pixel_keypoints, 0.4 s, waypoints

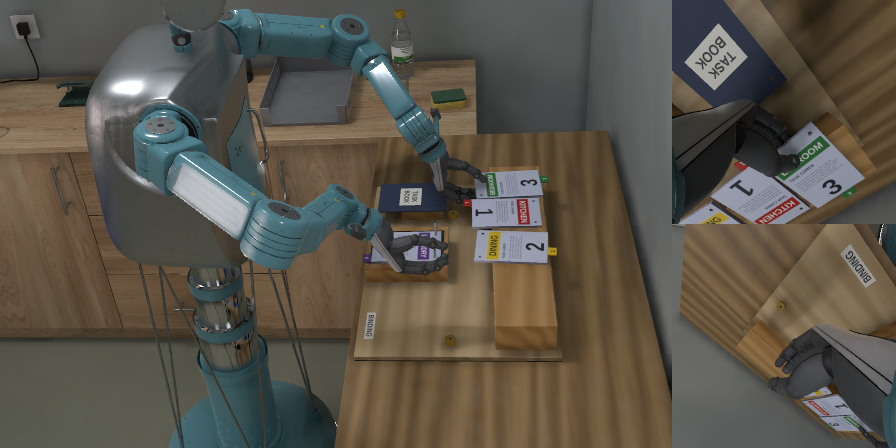R 201 57 1806, 99 -2 -14, 10 80 59, 18, tips 15 30 124, 21 63 125, 4 63 125. L 327 -89 2170, 95 28 14, 31 -76 -57, 22, tips 15 -29 124, 21 -66 125, 4 -65 125. Base. Camera 2138, -10 -81 -58

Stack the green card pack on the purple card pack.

R541544500603529499603556501i500501500m500500500 L593423503644432501640449499t500498500i500502500m500502500 B500500500
